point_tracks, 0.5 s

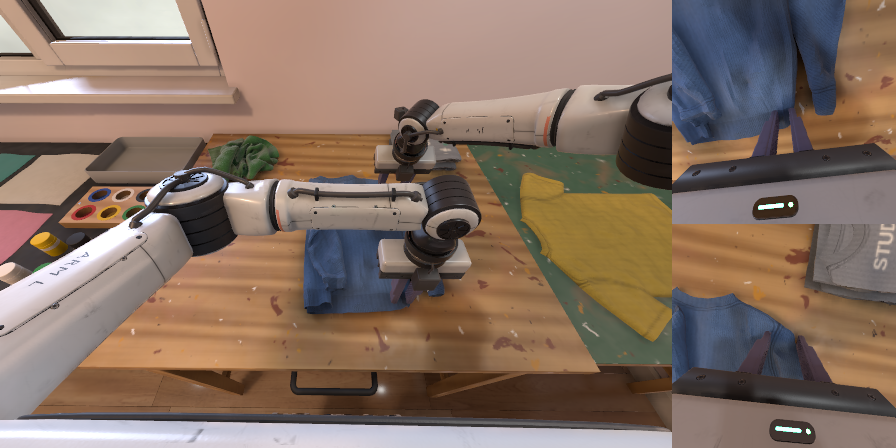R 154 -100 688, 0 33 94, 100 1 0, 48. L 133 145 490, 0 63 77, 100 0 -1, 19. Base. Camera 1305, 0 -64 -77
0: (400.1, 164.1, 0.574)
1: (377.4, 187.6, 0.688)
2: (401.5, 187.8, 0.688)
10: (416.0, 264.9, 0.397)
11: (410.7, 294.8, 0.490)
12: (391.1, 294.7, 0.490)
base: (0.000, 0.000, 0.000)

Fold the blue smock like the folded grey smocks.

0: (396.7, 166.0, 0.578)
1: (378.2, 189.2, 0.691)
2: (395.1, 189.3, 0.691)
10: (412.8, 265.3, 0.400)
11: (406.9, 295.3, 0.492)
12: (390.3, 295.2, 0.492)
